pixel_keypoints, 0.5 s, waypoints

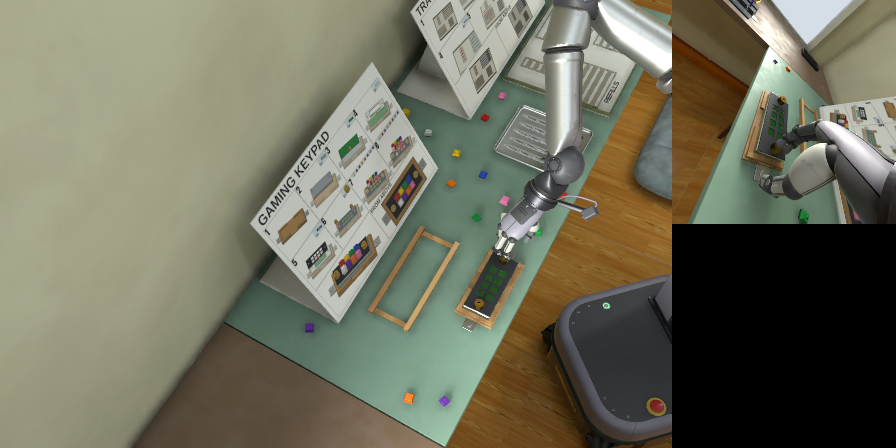R 352 43 1413, 11 51 85, -83 51 -20, 40, tips 12 13 104, 20 66 106, 5 66 105, -8 34 55. Base. Camera 1312, -10 -52 -85

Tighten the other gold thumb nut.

R685489507692528505665546508t500500500i500500500m500500500r500500500 B500500500
